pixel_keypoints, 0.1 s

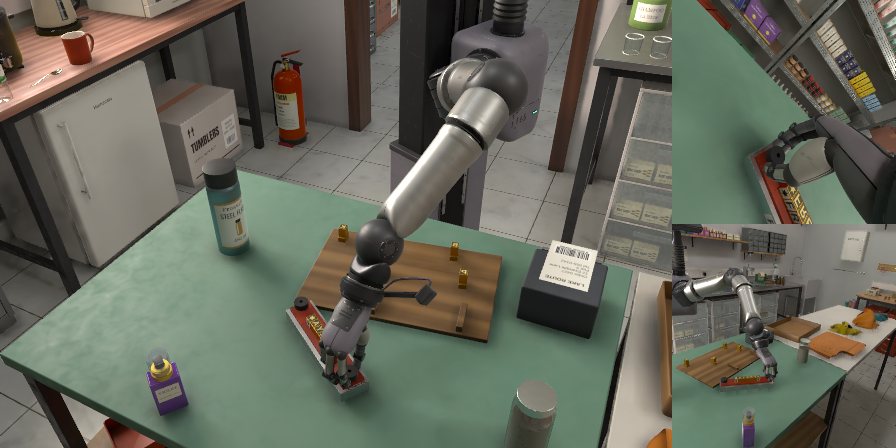R 19 220 891, 5 81 59, -63 48 -61, 20, tips 12 21 105, 20 54 106, 5 54 106, -8 33 55. Base. Camera 749, -5 -80 -59

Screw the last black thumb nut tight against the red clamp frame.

R509633500517711495507726505t500499500i500498500m500494500r500500500 B500500500
